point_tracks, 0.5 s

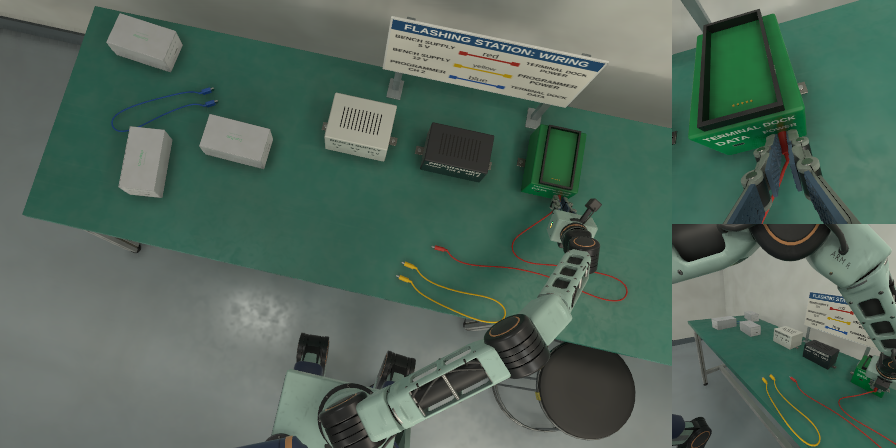R 591 -55 1550, 16 -45 88, 97 22 -6, 11. Base. Camera 2317, 0 -20 -98
0: (567.9, 222.2, 1.445)
1: (553.3, 200.7, 1.551)
2: (564.8, 203.3, 1.550)
base: (0.000, 0.000, 0.000)

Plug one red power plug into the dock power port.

0: (568.1, 222.5, 1.443)
1: (550.1, 200.3, 1.550)
2: (567.7, 204.1, 1.548)
